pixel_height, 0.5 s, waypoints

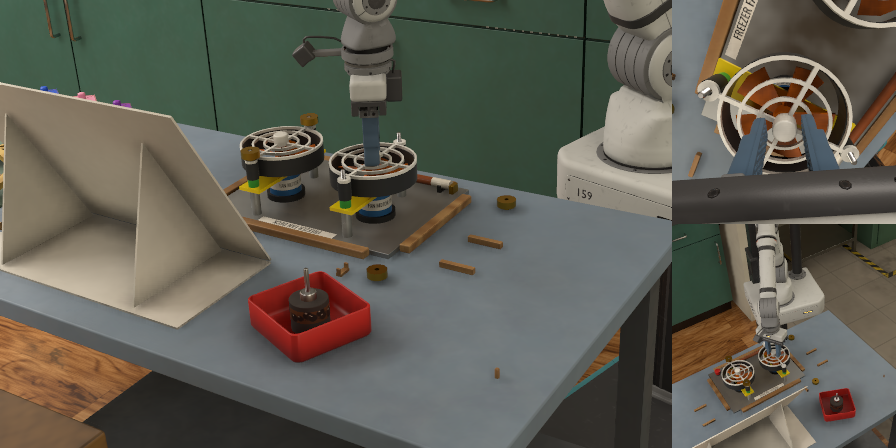R 10 592 1421, -1 100 0, 4 1 100, 31. Base. Camera 699, -3 44 90, 100 7 0

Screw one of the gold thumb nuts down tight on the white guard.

R400134128500493500509 B500500500
